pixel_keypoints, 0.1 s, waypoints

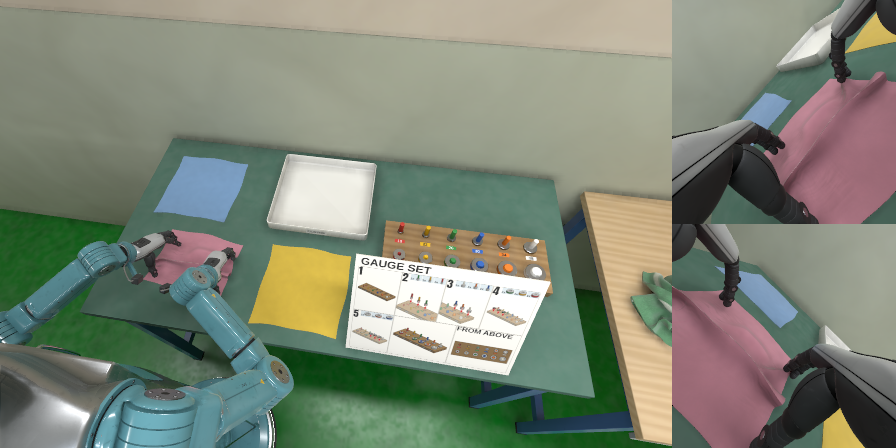R -331 147 1049, 2 49 87, 16 -86 48, 96, tips 15 -8 124, 21 103 125, 4 103 126. L -513 102 1080, 3 49 87, -39 81 -44, 96, tips 15 10 124, 21 -101 125, 4 -103 125. Base. Camera 1834, -2 -52 -86

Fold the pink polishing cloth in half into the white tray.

R373547493t500496499i500503499m500504500 L310520493319571496340525492t500503500i500495499m500498500 B500500499
